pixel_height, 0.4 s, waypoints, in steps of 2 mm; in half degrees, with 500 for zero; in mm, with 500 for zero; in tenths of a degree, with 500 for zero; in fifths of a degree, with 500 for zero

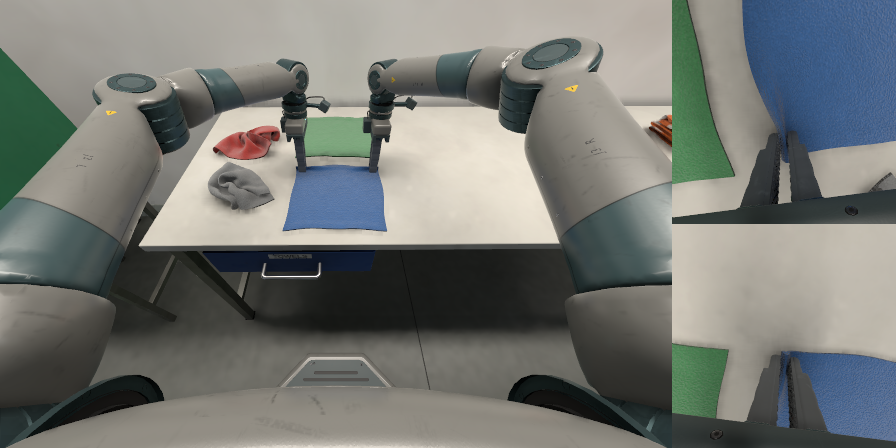R 123 477 611, 0 100 -10, 0 -10 -100, 10. L -113 477 613, 0 99 -10, 0 -10 -99, 11. Base. Head 0 52. Camera 1291, 0 79 61, 100 0 0

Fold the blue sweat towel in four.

R372168405500500500495 L301168405500500500495 B500500500
